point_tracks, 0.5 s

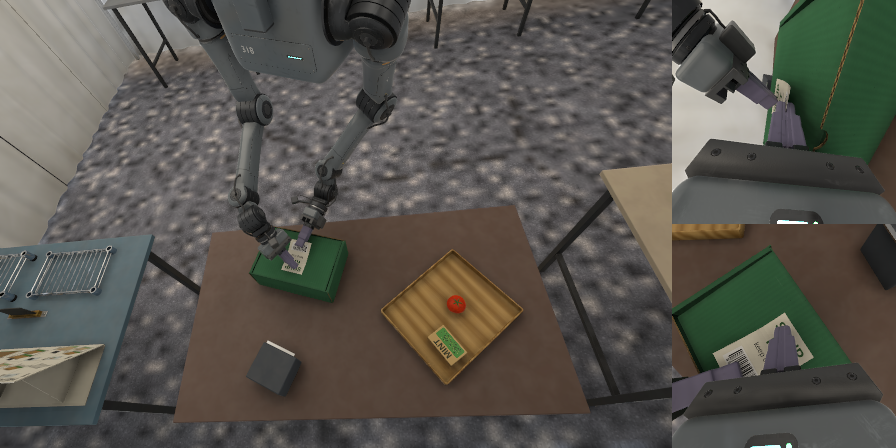R -144 136 1109, 56 73 40, -65 68 -34, 0. L -123 68 1150, -42 90 -13, 23 24 94, 0. Base. Camera 1107, -14 -52 -84
0: (269.2, 238.1, 1.061)
1: (294.1, 261.3, 1.113)
2: (289.9, 265.7, 1.106)
10: (314.3, 211.6, 1.166)
11: (300.6, 243.1, 1.160)
12: (298.6, 242.1, 1.141)
base: (0.000, 0.000, 0.000)

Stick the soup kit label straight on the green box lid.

0: (269.7, 238.6, 1.065)
1: (294.5, 261.7, 1.116)
2: (290.3, 266.1, 1.110)
10: (316.0, 208.0, 1.167)
11: (303.0, 239.9, 1.168)
12: (299.7, 237.9, 1.135)
